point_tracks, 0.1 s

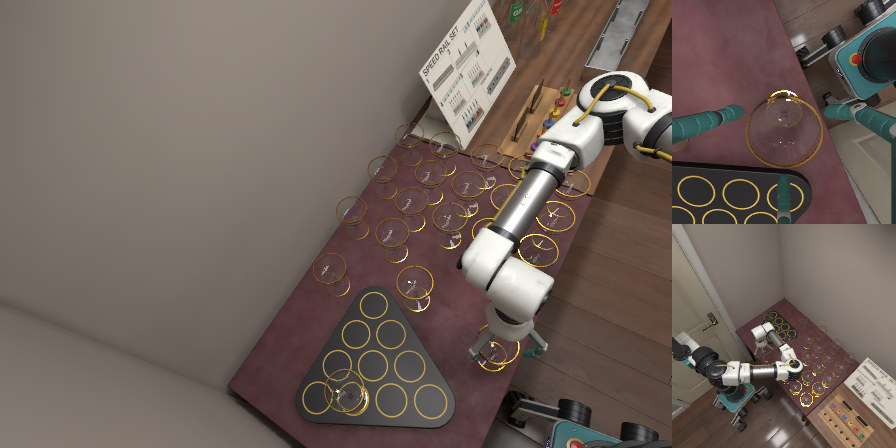R 348 253 889, 20 52 83, 2 85 -53, 98, tips 0 -56 199, 48 28 199, -48 28 199. Base. Camera 1069, -20 -51 -83
0: (505.1, 323.0, 0.789)
1: (491.1, 314.3, 0.920)
2: (503.8, 369.2, 0.857)
3: (0.000, -0.056, 0.199)
4: (0.048, 0.028, 0.199)
5: (-0.048, 0.028, 0.199)
base: (0.000, 0.000, 0.000)

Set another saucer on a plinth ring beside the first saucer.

0: (504.2, 325.1, 0.799)
1: (490.3, 315.9, 0.931)
2: (502.9, 370.7, 0.867)
